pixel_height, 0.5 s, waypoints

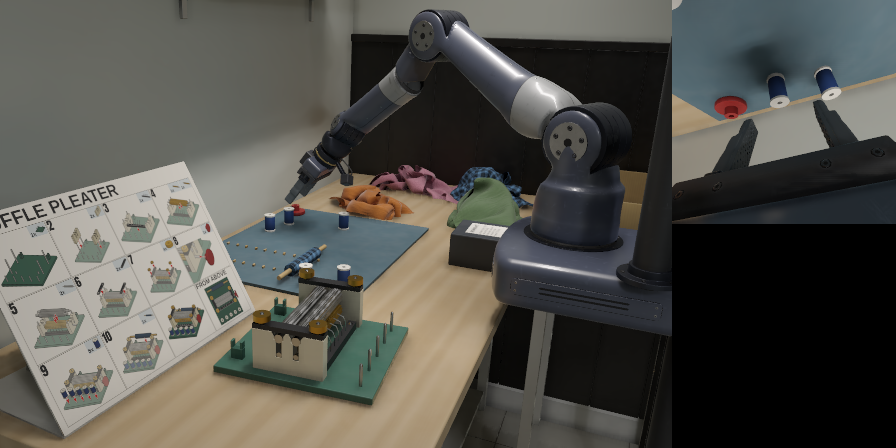R -89 418 1536, -55 80 25, -41 0 -91, 68. Base. Camera 510, 1 31 95, 100 -2 0

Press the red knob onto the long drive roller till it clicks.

R295192067508526514500 B500500500
